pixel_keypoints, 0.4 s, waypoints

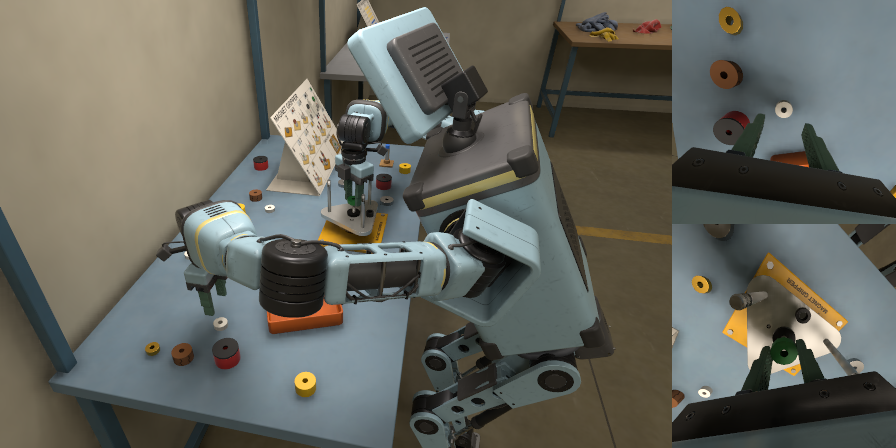R 50 -72 1292, 1 83 56, 61 44 -66, 34. L -265 167 1002, 1 83 56, 21 -54 81, 52. Base. Camera 774, -1 -83 -56

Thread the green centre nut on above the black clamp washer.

R517406504513459501522468506 B500500500
